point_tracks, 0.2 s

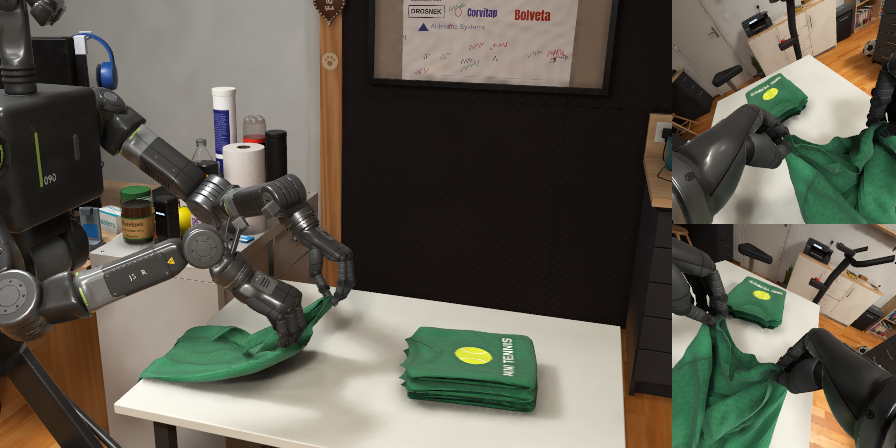R -82 189 1320, 18 82 54, 94 2 -34, 1, tips 14 36 125, 21 51 126, 2 52 127, -13 47 122, -27 49 109. L -12 141 1437, -1 100 4, -94 -2 33, 0, tips 17 -48 121, 22 -59 126, 5 -54 124, -13 -51 122, -27 -53 110. Base. Camera 1531, 0 -95 -32
0: (273.0, 277.3, 1.255)
1: (282.8, 330.3, 1.323)
2: (293.8, 331.1, 1.316)
3: (0.014, 0.036, 0.125)
4: (0.021, 0.051, 0.126)
5: (0.002, 0.052, 0.127)
6: (-0.013, 0.047, 0.122)
7: (-0.027, 0.049, 0.109)
10: (329.2, 234.0, 1.432)
11: (323.9, 296.4, 1.440)
12: (333.7, 296.9, 1.433)
13: (0.017, -0.048, 0.121)
14: (0.022, -0.059, 0.126)
15: (0.005, -0.054, 0.124)
16: (-0.013, -0.051, 0.122)
17: (-0.027, -0.053, 0.110)
base: (0.000, 0.000, 0.000)

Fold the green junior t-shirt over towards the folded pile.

0: (270.8, 276.8, 1.259)
1: (280.8, 329.7, 1.327)
2: (291.2, 330.5, 1.320)
3: (0.020, 0.072, 0.109)
4: (0.019, 0.031, 0.117)
5: (0.005, 0.041, 0.121)
7: (-0.027, 0.050, 0.109)
10: (327.3, 233.2, 1.437)
11: (322.0, 295.4, 1.445)
12: (331.8, 295.9, 1.438)
13: (0.019, -0.066, 0.111)
14: (0.020, -0.041, 0.118)
15: (0.005, -0.049, 0.121)
16: (-0.013, -0.052, 0.122)
base: (0.005, -0.002, 0.000)
